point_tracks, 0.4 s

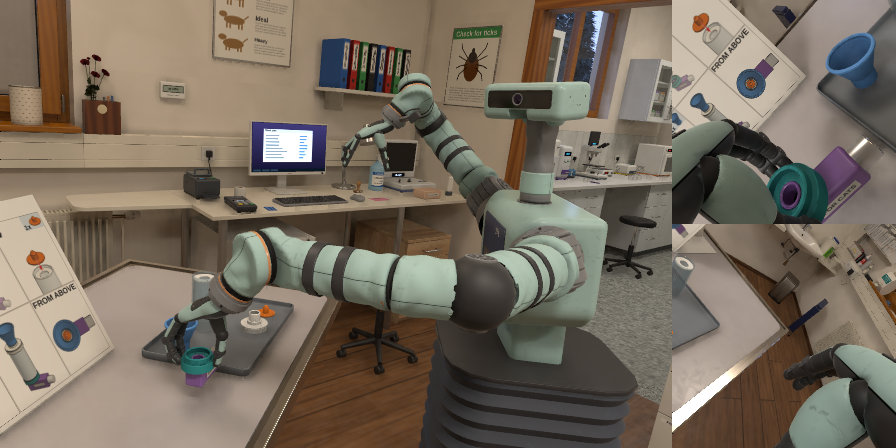R 72 -141 1212, -9 97 24, -99 -10 6, 81, tips 13 -10 103, 18 89 104, 3 90 105. L -208 202 767, -7 97 24, 98 11 -15, 42, tips 13 -12 105, 18 -67 105, 4 -67 105. Base. Camera 471, 9 -97 -24
0: (370.2, 113.0, 1.184)
1: (385.9, 166.1, 1.209)
2: (344.1, 162.0, 1.215)
3: (0.013, -0.010, 0.103)
4: (0.018, 0.089, 0.104)
5: (0.003, 0.090, 0.105)
10: (198.3, 282.1, 0.738)
11: (217.2, 359.5, 0.763)
12: (178.3, 353.3, 0.772)
13: (0.013, -0.012, 0.105)
14: (0.018, -0.067, 0.105)
15: (0.004, -0.067, 0.105)
base: (0.000, 0.000, 0.000)

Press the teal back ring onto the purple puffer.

0: (370.1, 113.0, 1.184)
1: (385.9, 166.1, 1.209)
2: (344.1, 162.0, 1.215)
10: (191.6, 305.5, 0.725)
11: (205.9, 382.7, 0.750)
12: (176.0, 377.7, 0.757)
13: (0.016, -0.047, 0.094)
14: (0.018, -0.045, 0.100)
15: (0.004, -0.056, 0.103)
